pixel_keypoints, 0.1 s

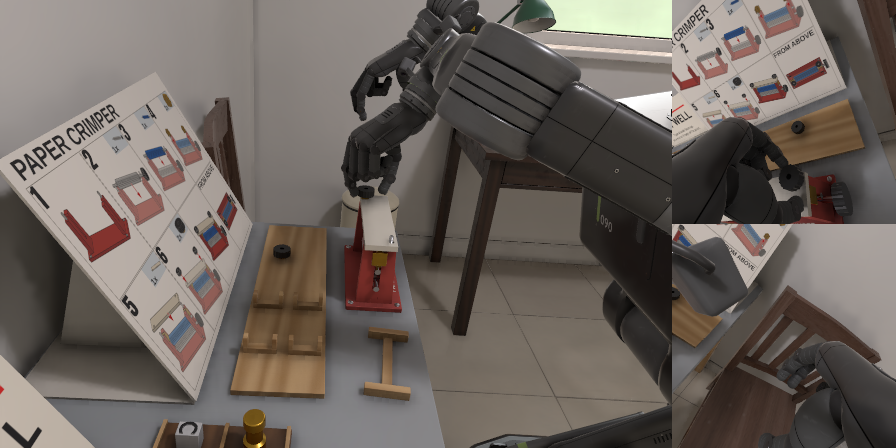R 88 -210 954, -7 89 44, -100 -6 -2, 58, tips 15 10 124, 24 83 126, 6 83 125, -10 40 66, -21 39 60. L 52 -58 791, -7 89 45, 94 -10 33, 19, tips 14 -23 124, 15 -71 125, 7 -44 74, -10 -40 66, -21 -39 60. Base. Camera 423, 7 -89 -45

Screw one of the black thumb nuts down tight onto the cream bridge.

R552236499566337500523333499t500500500i500500500m500500500r500500499l500500500 L538332501539443500519445502t501500500i500501500m500500500r500500500l500500500 B500500500
